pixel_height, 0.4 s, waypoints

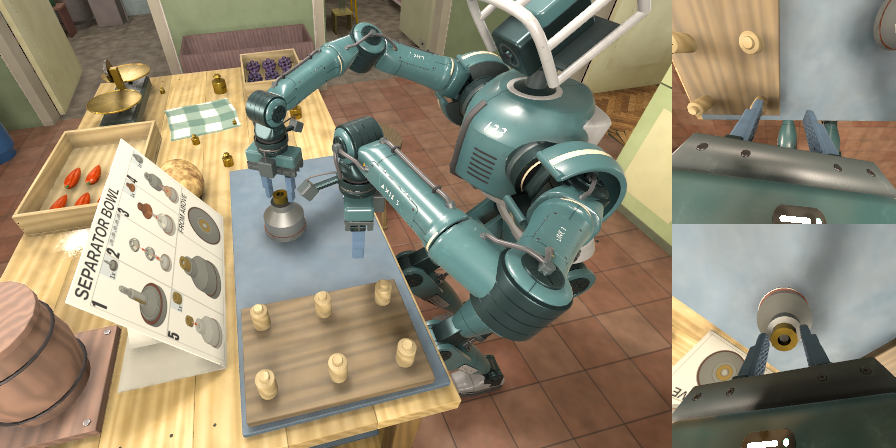R -144 553 681, 0 100 0, 95 0 -32, 44. L 25 514 495, 0 100 -2, 0 2 100, 57. Base. Camera 676, -2 69 72, 100 3 0

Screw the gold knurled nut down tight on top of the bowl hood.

R279193122500408501500 L356238162 B500500500
